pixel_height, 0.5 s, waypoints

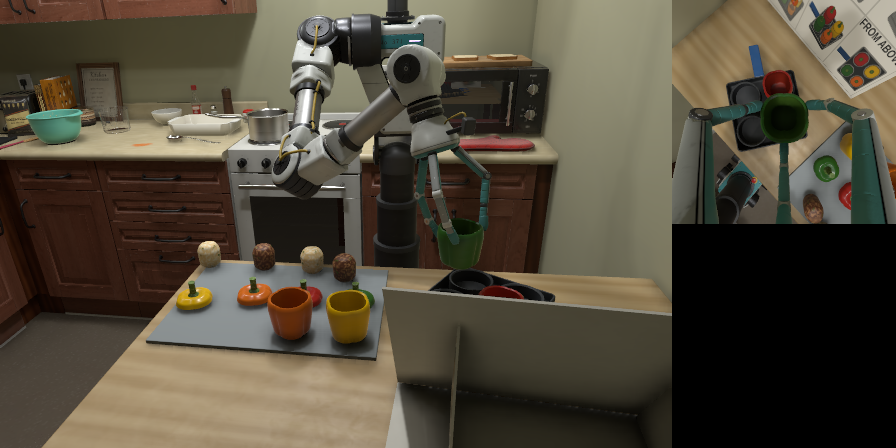R 201 368 778, 25 91 -32, -97 21 -16, 73, tips 0 -42 199, 38 21 199, -37 22 199. Base. Camera 544, -2 40 91, 100 4 0

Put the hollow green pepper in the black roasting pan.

R524239146499478498485t500510499i486492498m514492498 B500500500
